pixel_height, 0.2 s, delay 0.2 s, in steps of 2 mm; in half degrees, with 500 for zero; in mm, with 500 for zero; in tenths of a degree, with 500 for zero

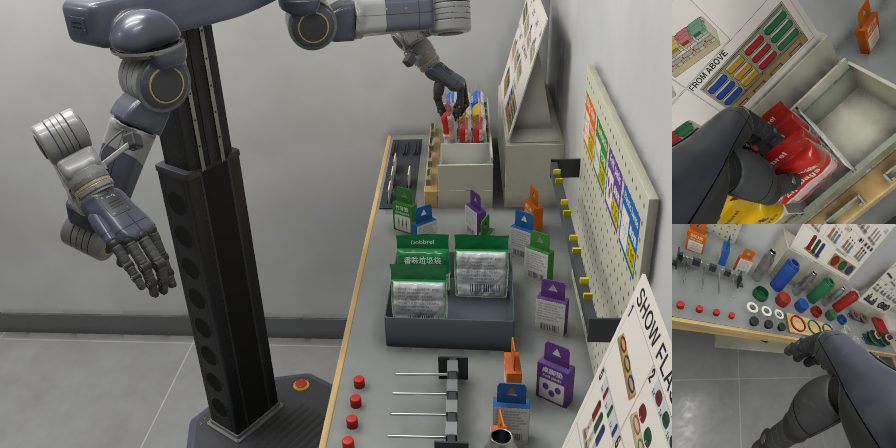R -350 600 995, -1 100 -1, 76 0 -64, 96, tips 15 -12 123, 21 106 124, 4 106 125, -13 107 122, -28 104 102. L 236 724 1874, -3 100 0, -95 -2 32, 12, tips 16 -32 125, 21 -59 126, 4 -58 125, -13 -54 123, -28 -54 109. Base. Camera 1708, -4 48 88, 100 9 0

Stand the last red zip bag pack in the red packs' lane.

R143270554t500500500 L448128474500500500488t500495499i500503499m500501500r500502499l500500500 B500500500
